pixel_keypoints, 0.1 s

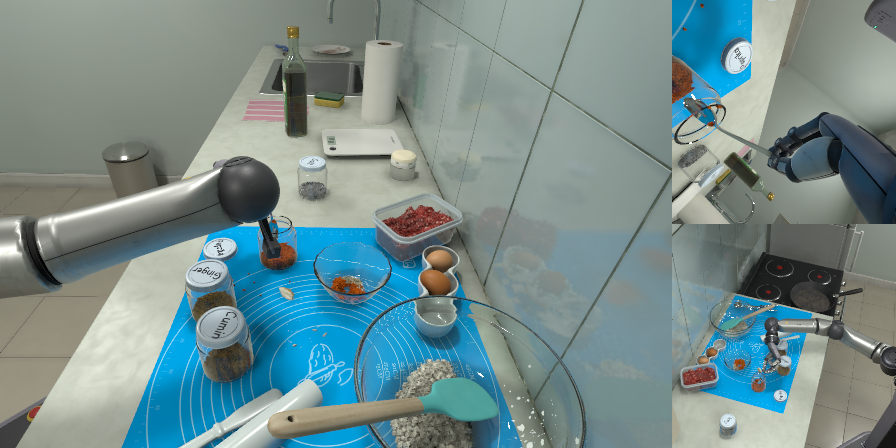R -128 -72 630, 34 -22 91, -94 -10 33, 0, tips 13 35 104, 19 44 105, 6 44 104, -8 36 47. Camera 472, 3 -81 -59

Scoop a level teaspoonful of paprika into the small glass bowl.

R373456510425439508415437508t502518492i498490496m499493496r500500500
